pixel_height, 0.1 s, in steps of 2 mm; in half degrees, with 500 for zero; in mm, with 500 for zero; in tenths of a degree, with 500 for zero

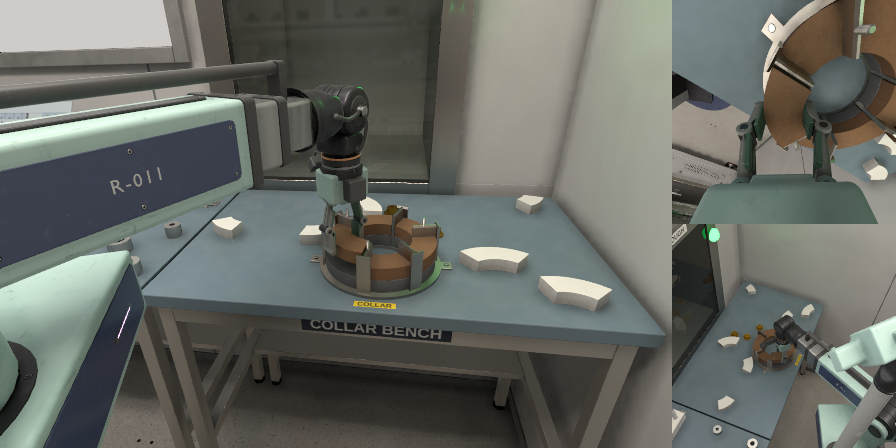R 2 336 606, 1 100 0, 84 0 54, 45. Base. Camera 1174, -2 45 89, 100 4 0

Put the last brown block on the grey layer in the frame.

R344252406500500500487 B500500500
